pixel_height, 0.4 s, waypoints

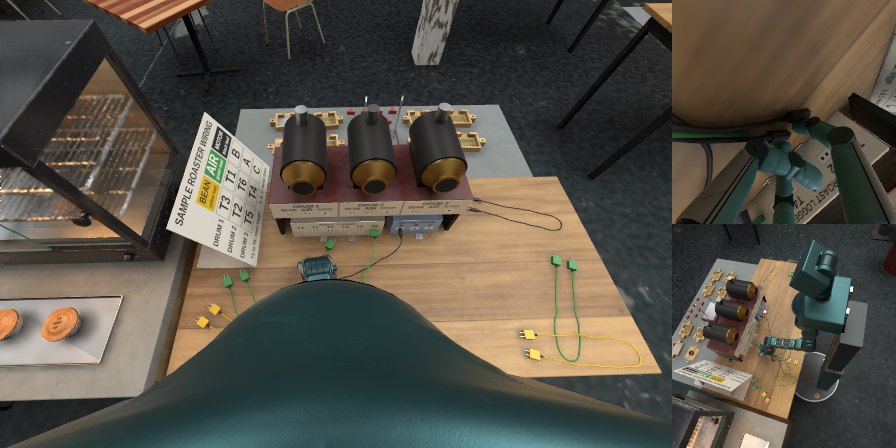R -68 844 330, -16 74 65, -18 -67 72, 30, tips 0 30 106, 18 10 154, -18 10 153. Base. Head -3 60. Camera 852, 0 87 50, 100 0 0

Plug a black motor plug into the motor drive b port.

R315271007499500500495t500500500i497498497m503498498 B500500500
